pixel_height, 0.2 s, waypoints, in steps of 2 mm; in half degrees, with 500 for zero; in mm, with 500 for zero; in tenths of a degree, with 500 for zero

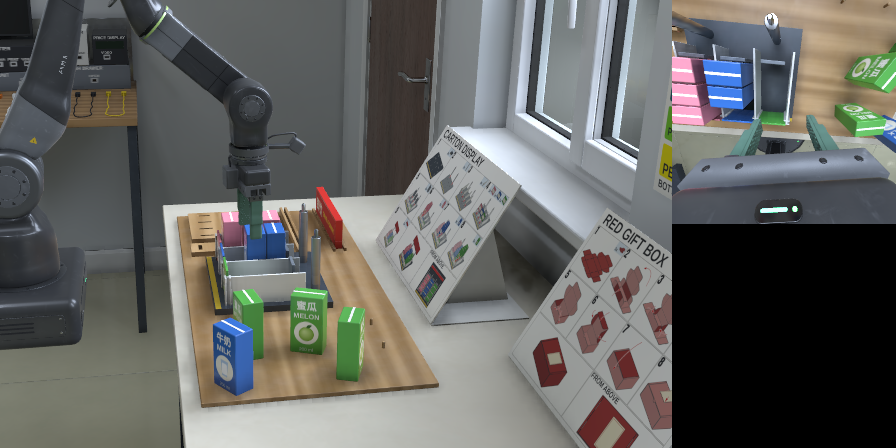R -142 600 1588, 0 100 1, 36 1 -93, 63. Base. Camera 1575, 1 35 94, 100 -2 0

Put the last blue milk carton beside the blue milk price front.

R245238487499488501500 B500500500
